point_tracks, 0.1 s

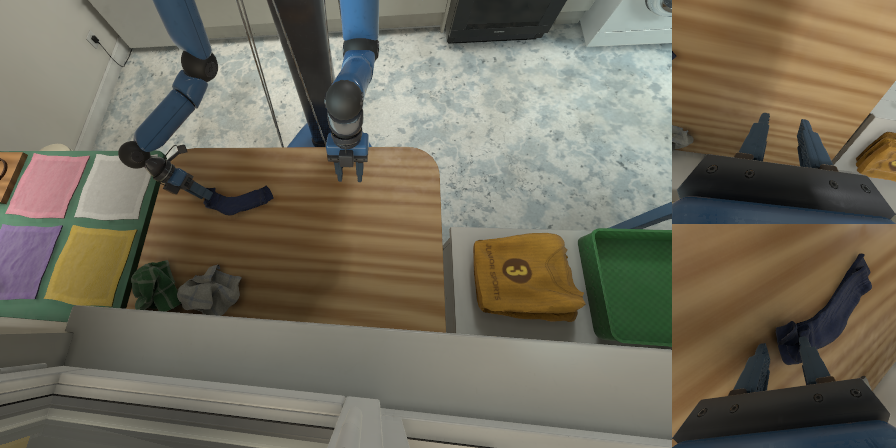R -440 -99 1006, 56 42 71, 75 11 -66, 43. L 37 -128 791, 9 53 84, 99 5 -14, 41. Base. Camera 1028, -12 -32 -94
0: (168.7, 173.8, 0.921)
1: (198.8, 192.8, 1.027)
2: (207.4, 193.8, 0.986)
10: (346.3, 139.0, 0.690)
11: (360.6, 174.5, 0.787)
12: (337.6, 173.8, 0.795)
base: (0.000, 0.000, 0.000)

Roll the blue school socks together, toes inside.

0: (169.7, 174.5, 0.923)
1: (200.5, 193.5, 1.025)
2: (207.6, 194.2, 0.991)
10: (346.3, 139.3, 0.690)
11: (360.6, 174.7, 0.787)
12: (337.6, 174.0, 0.795)
